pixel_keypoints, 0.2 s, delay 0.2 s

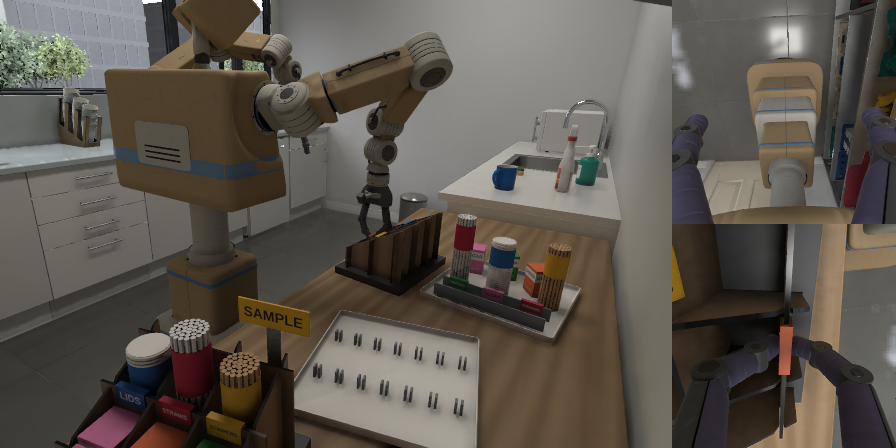R 103 33 1128, -5 94 33, -78 -24 58, 3, tips 0 -9 145, 0 10 145. L -156 -252 1338, -3 95 32, 85 19 -49, 126, tips 0 75 146, 0 -74 147. Base. Camera 1309, 3 -95 -32

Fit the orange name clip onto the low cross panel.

R539454500540519498531515503t500496500i500504500 L451328500 B500500500
